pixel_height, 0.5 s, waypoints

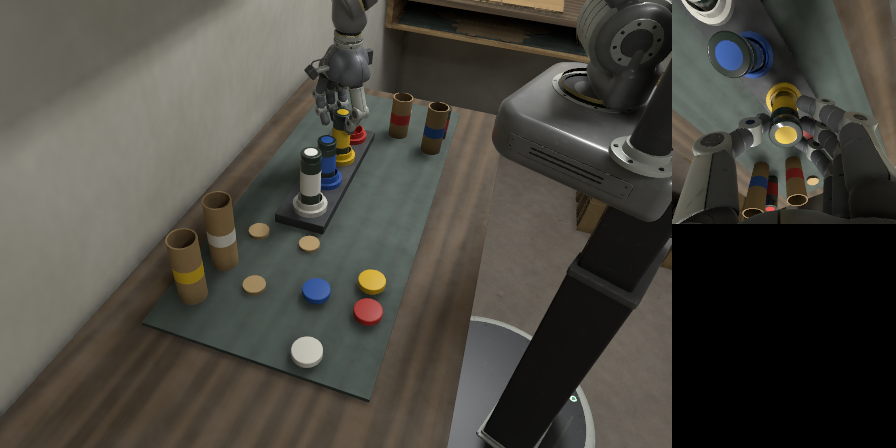R 44 578 1004, 0 100 3, -56 -3 83, 37, tips 0 -29 176, 30 24 177, 0 31 179, -30 24 177. Base. Camera 720, 3 67 74, 100 -5 0

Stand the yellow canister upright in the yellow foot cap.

R341118141500500500509t500495500i500505500m500505500r500505500 B500500500
